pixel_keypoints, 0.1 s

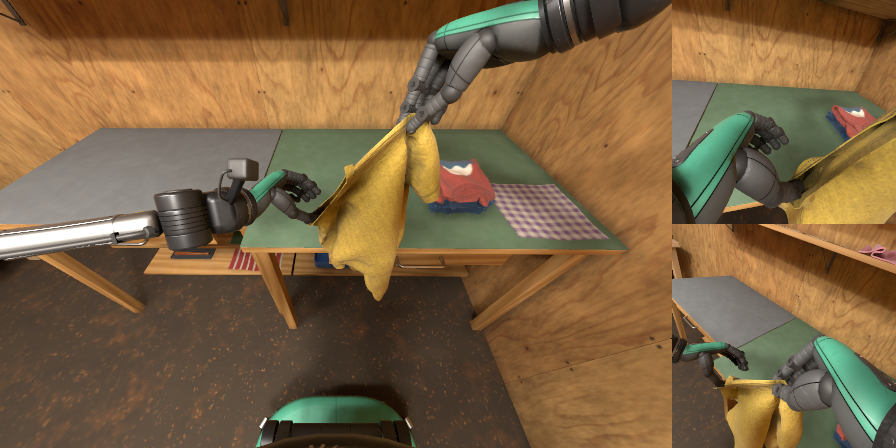R 100 -136 293, -41 63 65, -39 -77 51, 0, tips 16 41 125, 22 53 127, 3 47 125, -12 47 122, -28 49 109. L -43 -38 443, 73 32 60, 9 83 -55, 52, tips 17 -13 124, 21 -80 125, 4 -81 125, -13 -81 122, -27 -83 109. Base. Head 0 40. Camera 1294, 0 -68 -74

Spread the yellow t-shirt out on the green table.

R655167497t503531484i497479490m502492496l500500500 L418455559478507532475463544t498501500i500499500m500499500l500500500 B500500500
